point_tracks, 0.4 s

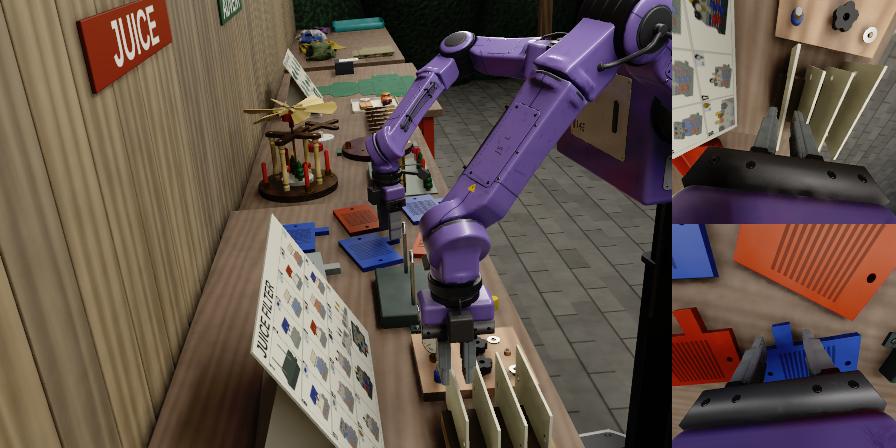R 130 14 1604, 9 91 40, 33 35 -87, 51. L 166 205 922, 8 91 40, 100 -8 -2, 21. Base. Camera 1548, -8 -91 -40
0: (386.3, 182.2, 1.555)
1: (383.3, 223.5, 1.634)
2: (395.1, 234.1, 1.573)
10: (453.9, 295.7, 0.874)
11: (469.6, 369.5, 0.922)
12: (440.1, 371.9, 0.923)
base: (0.000, 0.000, 0.000)

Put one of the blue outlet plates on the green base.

0: (386.4, 183.4, 1.557)
1: (383.1, 224.7, 1.636)
2: (394.8, 235.3, 1.574)
10: (454.2, 298.2, 0.876)
11: (470.1, 372.2, 0.923)
12: (440.6, 374.6, 0.923)
